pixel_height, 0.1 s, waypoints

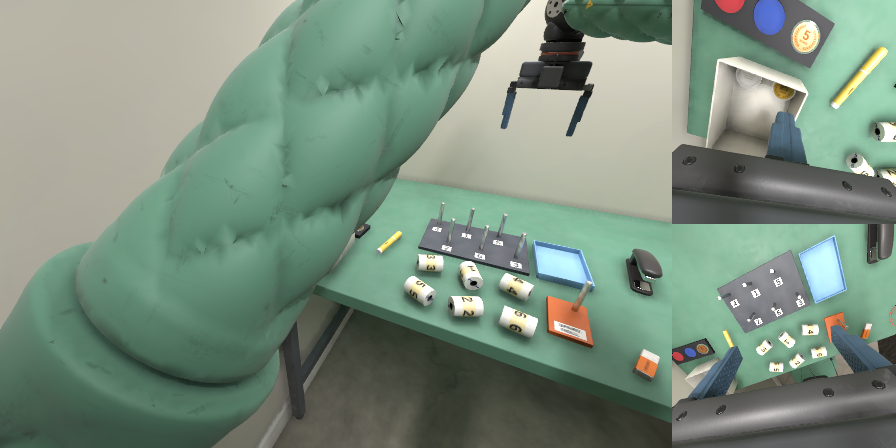R 425 133 646, 0 100 0, 79 0 -61, 110. L 16 350 690, 0 100 0, 94 0 -33, 0. Camera 471, 0 50 87, 100 1 0

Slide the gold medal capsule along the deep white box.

R535125338500500500500 L341212108
